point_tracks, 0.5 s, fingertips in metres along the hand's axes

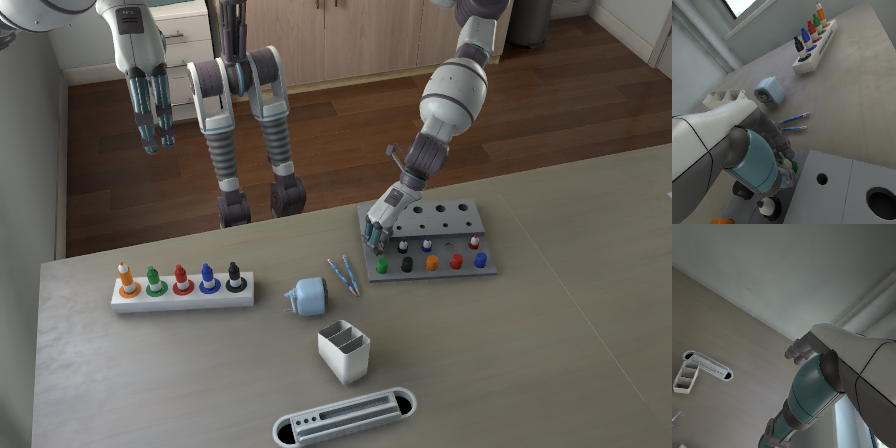R -271 -170 971, -1 71 70, 25 68 -69, 119, tips 21 -14 152, 30 130 154, 6 130 155. L 109 47 1581, -6 74 67, 64 -48 60, 12, tips 21 -40 153, 34 -72 155, 9 -73 155. Camera 1932, 1 -71 -70
0: (141.3, 39.9, 0.887)
1: (155.0, 87.1, 1.019)
2: (160.5, 138.5, 0.924)
3 thumb: (0.021, -0.014, 0.152)
4 index: (0.030, 0.130, 0.154)
5 middle: (0.006, 0.130, 0.155)
10: (384.4, 205.0, 1.501)
11: (382.7, 238.5, 1.591)
12: (374.9, 245.0, 1.571)
13 thumb: (0.021, -0.040, 0.153)
14 index: (0.034, -0.072, 0.155)
15 middle: (0.009, -0.073, 0.155)

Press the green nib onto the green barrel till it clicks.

0: (141.3, 39.3, 0.887)
1: (155.0, 86.7, 1.019)
2: (160.5, 138.0, 0.924)
10: (384.4, 204.9, 1.501)
11: (381.2, 239.6, 1.587)
12: (376.4, 243.6, 1.575)
13 thumb: (0.023, -0.063, 0.145)
14 index: (0.032, -0.060, 0.150)
15 middle: (0.008, -0.061, 0.149)
